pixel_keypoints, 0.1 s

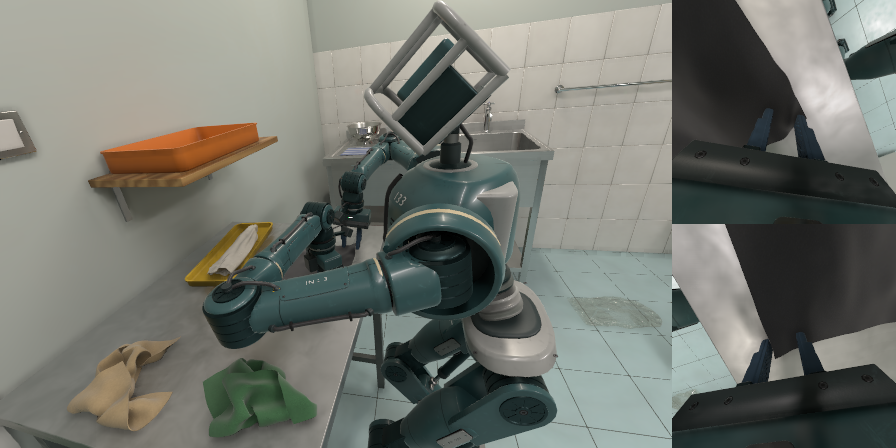R 49 65 1009, -1 89 45, -96 -13 24, 35. L -21 168 803, 10 90 43, 48 33 -81, 32. Base. Camera 1330, -10 -90 -42

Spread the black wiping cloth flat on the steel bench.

R516478499524530497505526500 L485536496497605492487588500 B500500500
